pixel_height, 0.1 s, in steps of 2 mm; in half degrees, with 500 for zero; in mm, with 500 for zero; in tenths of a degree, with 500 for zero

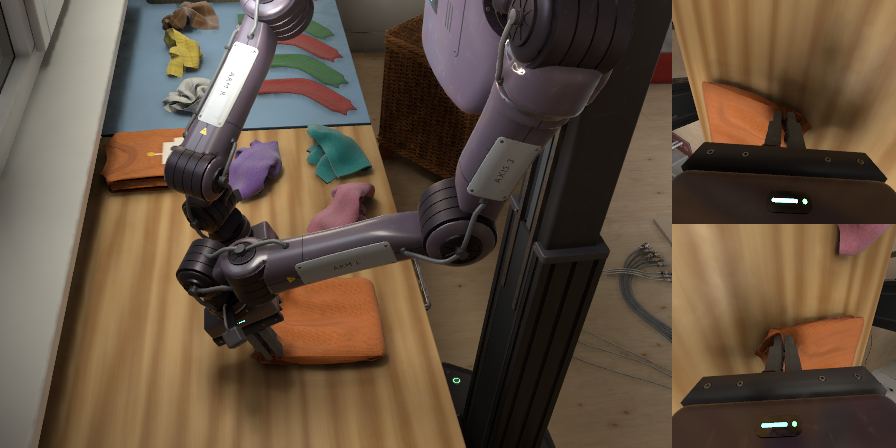R -89 924 916, 42 90 5, 90 -43 12, 3. L -77 925 776, 42 91 6, -90 42 -12, 7. Base. Camera 1717, 2 65 76, 100 -3 0

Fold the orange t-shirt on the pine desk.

R269285396500500500515 L271348396500500500503 B500500500
